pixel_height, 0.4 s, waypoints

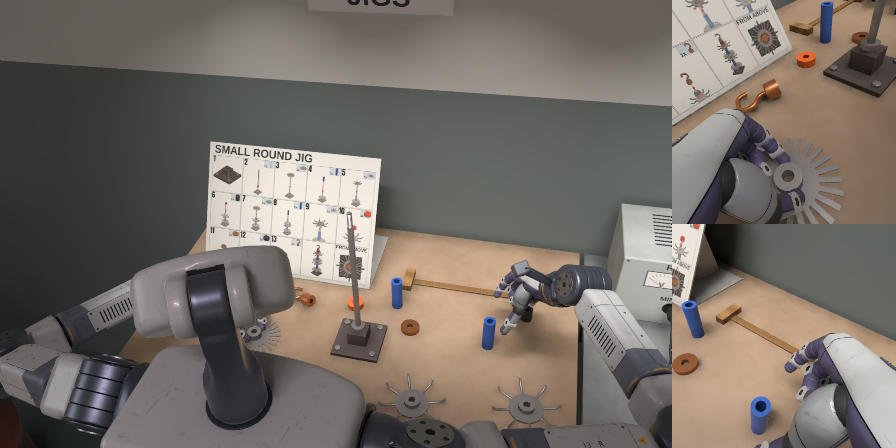R 254 967 900, -47 88 2, 5 0 100, 55, tips 15 -2 124, 15 93 125, 6 43 75, -10 40 66, -21 39 59. L -261 1057 960, 34 88 -33, -70 0 -71, 14, tips 15 -27 125, 15 -69 126, 6 -43 75, -10 -40 66, -21 -39 60. Base. Camera 1075, -5 63 78, 100 8 0

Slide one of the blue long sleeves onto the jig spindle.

R498312097500500500475t500519500i500482500m500500500r500500500l500500499 L252330017500500500486t501491498i501510498m500500498r500500498l500500498 B500500500
